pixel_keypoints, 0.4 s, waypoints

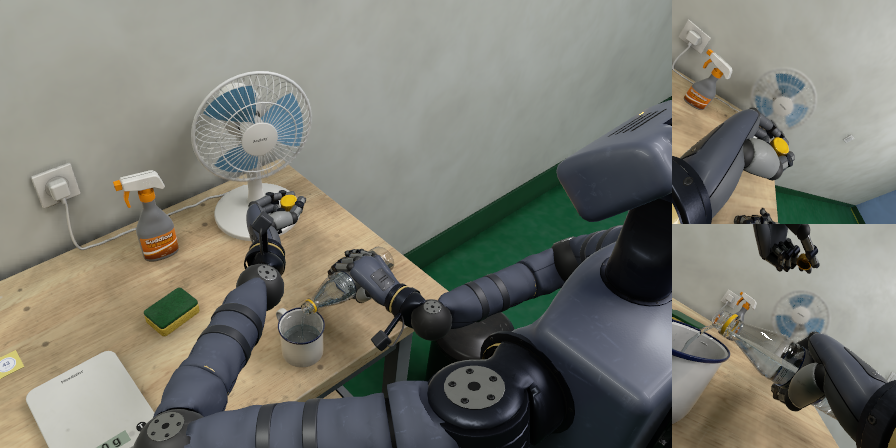R 4 114 1258, -57 15 81, -43 -89 -15, 15, tips 15 25 122, 21 61 124, 4 50 124, -12 56 121, -28 85 109. L -73 -44 1122, 63 -44 64, 77 42 -47, 2, tips 16 -36 122, 16 -61 124, 6 -45 62, -10 -43 56, -22 -42 51. Camera 1849, 0 -75 -66

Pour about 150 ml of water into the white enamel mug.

R539577504503592501498578503t501517496i499492498m500495498r500500500l500500500 L411506500462464501455459499t500482493i503515495m500500501r500500500l501501500
